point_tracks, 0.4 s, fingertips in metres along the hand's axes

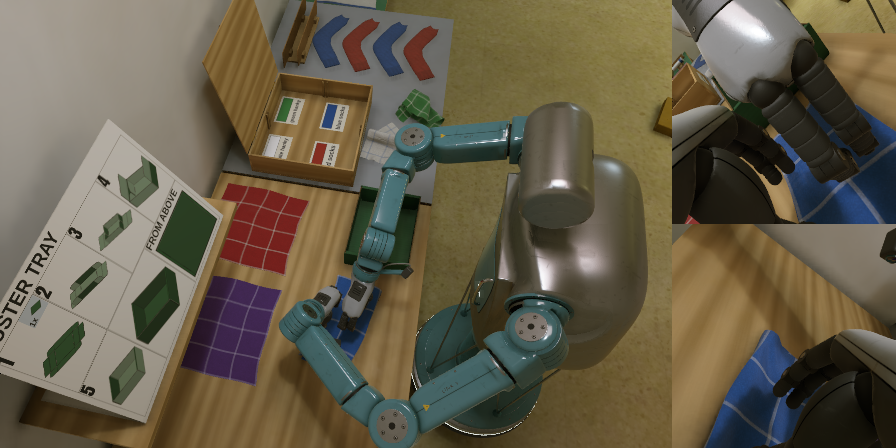R 53 228 1252, 3 50 87, -55 73 -40, 47, tips 15 16 124, 22 78 125, 4 78 125. L -18 226 1267, 1 50 87, -40 80 -45, 47, tips 15 -16 124, 21 -77 126, 4 -78 126. Base. Camera 1256, 0 -52 -85
0: (356.6, 296.3, 1.149)
1: (363.1, 303.6, 1.266)
2: (348.9, 325.1, 1.239)
3 thumb: (0.015, 0.016, 0.124)
4 index: (0.022, 0.078, 0.125)
5 middle: (0.004, 0.078, 0.125)
10: (326.7, 294.7, 1.164)
11: (322.5, 324.2, 1.252)
12: (333.2, 301.2, 1.283)
13 thumb: (0.015, -0.016, 0.124)
14 index: (0.021, -0.077, 0.126)
15 middle: (0.004, -0.078, 0.126)
base: (0.000, 0.000, 0.000)

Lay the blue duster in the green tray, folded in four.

0: (356.5, 307.9, 1.174)
1: (359.9, 314.3, 1.292)
2: (349.2, 337.3, 1.260)
10: (327.6, 296.9, 1.189)
11: (323.2, 325.6, 1.278)
12: (334.3, 303.3, 1.308)
13 thumb: (0.016, -0.016, 0.125)
14 index: (0.021, -0.078, 0.126)
15 middle: (0.004, -0.078, 0.125)
